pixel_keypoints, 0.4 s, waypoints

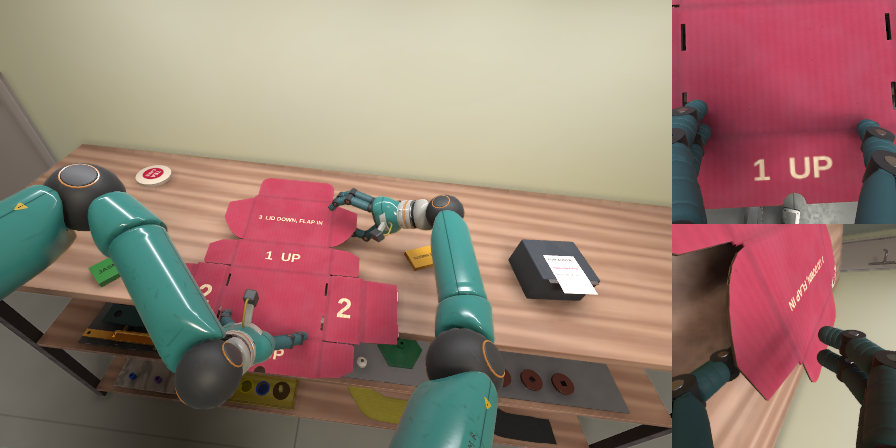R 16 -15 756, -84 2 54, -35 -78 -51, 60, tips 0 -39 146, 12 38 146, -12 38 146. L -136 195 600, 3 11 99, 98 19 -5, 126, tips 0 75 145, 12 -74 147, -12 -75 146. Base. Camera 578, 6 -71 -70

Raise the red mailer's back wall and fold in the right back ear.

R543482501502505503490461497t500500500i500500500m500500500 L406664489465653491389629491m500503501
